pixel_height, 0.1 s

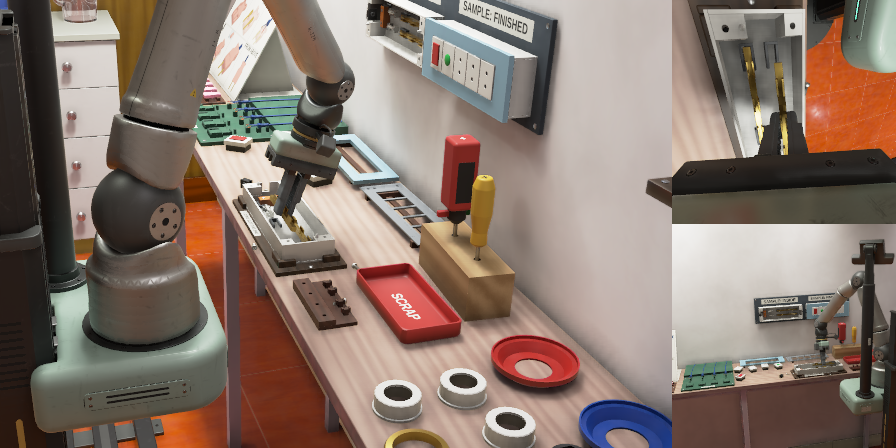R -68 560 1334, -32 95 -7, -89 -32 -33, 7. Base. Camera 619, 1 40 92, 100 -3 0

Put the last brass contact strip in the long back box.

R286217048499501501493 B500500500
